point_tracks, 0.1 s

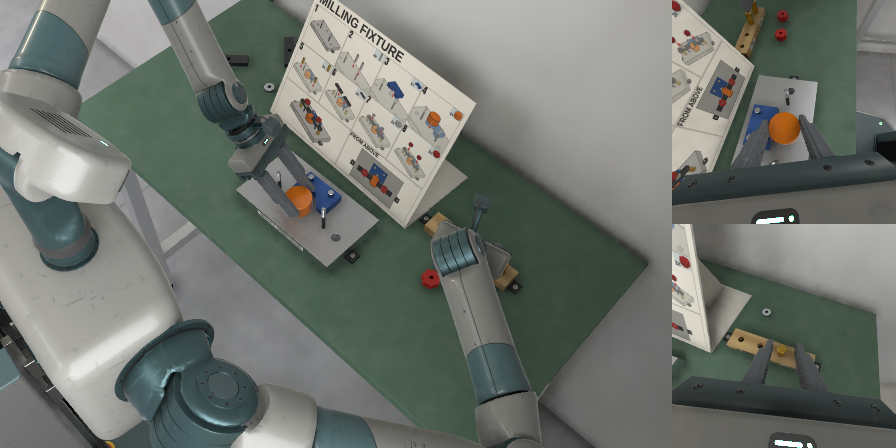R 278 36 1403, 34 -5 94, 84 46 -28, 40. L -71 -50 1462, 50 66 57, -43 76 -49, 55. Camera 2124, 2 -54 -84
0: (472.2, 247.2, 1.291)
1: (468.6, 235.0, 1.412)
2: (497.2, 249.7, 1.395)
10: (264.9, 154.0, 1.394)
11: (289.9, 211.8, 1.443)
12: (307.4, 183.5, 1.480)

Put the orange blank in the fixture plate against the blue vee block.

0: (472.2, 247.2, 1.290)
1: (468.6, 235.0, 1.412)
2: (497.2, 249.7, 1.395)
10: (265.6, 152.1, 1.396)
11: (286.2, 210.9, 1.444)
12: (306.2, 188.6, 1.473)
